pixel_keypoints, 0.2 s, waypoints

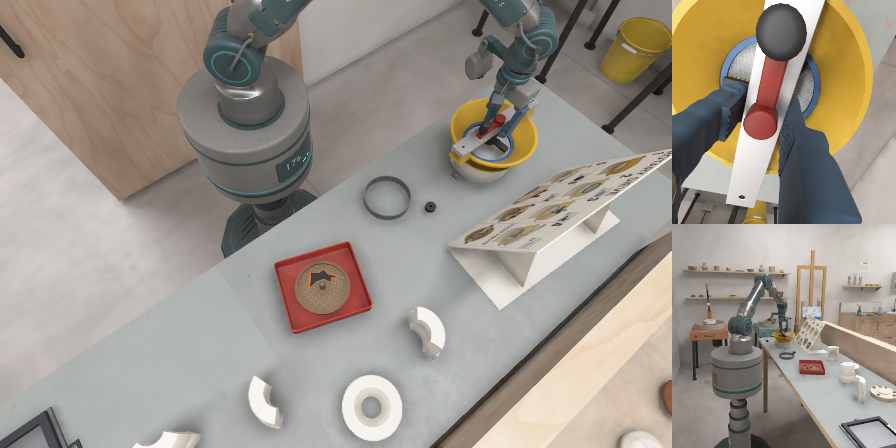R 385 -256 1006, 0 44 90, -60 -72 35, 35. Base. Camera 928, 0 -45 -90

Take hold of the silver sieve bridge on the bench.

R671293506659355507646338503 B500500500
